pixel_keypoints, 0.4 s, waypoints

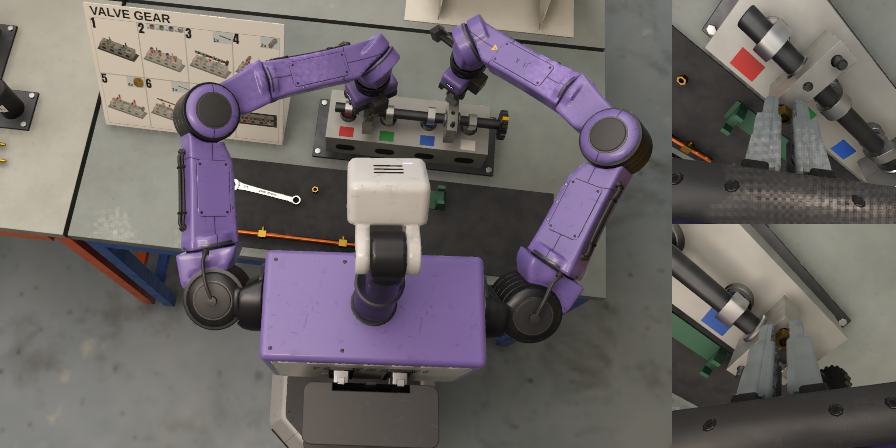R 255 -272 1443, 0 31 95, 66 -72 23, 12. L 69 -236 1431, 0 31 95, 89 -43 14, 12. Base. Camera 1448, 0 -31 -95

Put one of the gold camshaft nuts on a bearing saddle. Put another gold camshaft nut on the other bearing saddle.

R628265500613308503622311497 L534291500535336498527331503 B500500500
